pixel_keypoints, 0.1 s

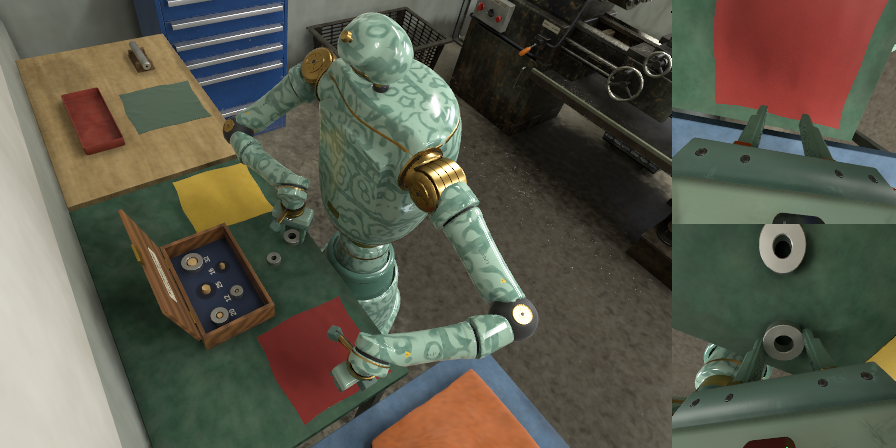R -133 36 1337, -9 63 77, -95 -28 12, 51. L 29 353 1013, -20 50 84, 84 -36 41, 45. Base. Camera 1077, 10 -63 -77

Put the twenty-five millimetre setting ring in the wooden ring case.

R456476496464519496446510495 B500500500
